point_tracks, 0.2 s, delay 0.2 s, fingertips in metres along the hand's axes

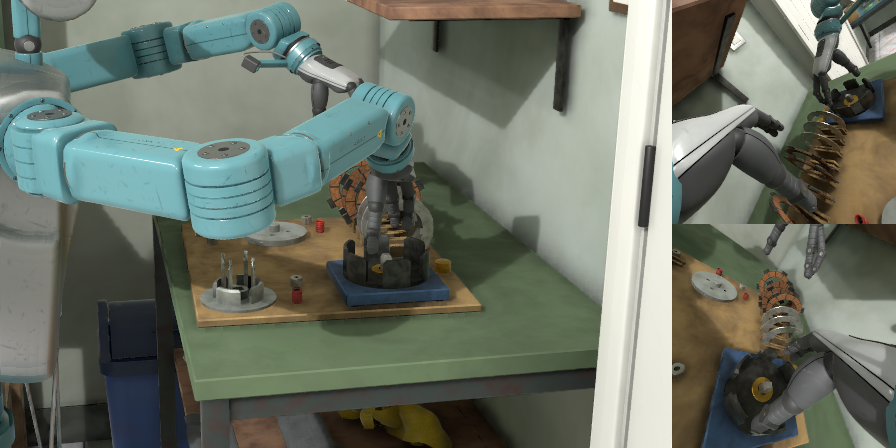R 71 12 1569, -4 94 33, 36 -30 89, 96, tips 16 -11 123, 21 106 124, 4 104 125. L 20 -138 1771, 21 96 16, -84 9 54, 96, tips 15 12 123, 21 -106 124, 4 -106 125. Base. Camera 561, 1 -96 -29
0: (390.8, 148.9, 1.529)
1: (372.1, 244.5, 1.517)
2: (398.2, 219.4, 1.620)
3 thumb: (0.016, -0.011, 0.123)
4 index: (0.021, 0.106, 0.124)
5 middle: (0.004, 0.104, 0.125)
10: (331.7, 60.6, 1.752)
11: (317.6, 140.4, 1.802)
12: (379.4, 130.4, 1.740)
13 thumb: (0.015, 0.012, 0.123)
14 index: (0.021, -0.106, 0.124)
15 middle: (0.004, -0.106, 0.125)
base: (0.000, 0.000, 0.000)

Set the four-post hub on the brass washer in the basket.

0: (382.1, 146.3, 1.526)
1: (367.8, 241.0, 1.519)
2: (385.4, 218.1, 1.613)
3 thumb: (0.015, -0.002, 0.124)
4 index: (0.021, 0.096, 0.125)
5 middle: (0.004, 0.095, 0.125)
10: (331.6, 60.8, 1.752)
11: (317.5, 140.6, 1.802)
12: (379.3, 130.5, 1.740)
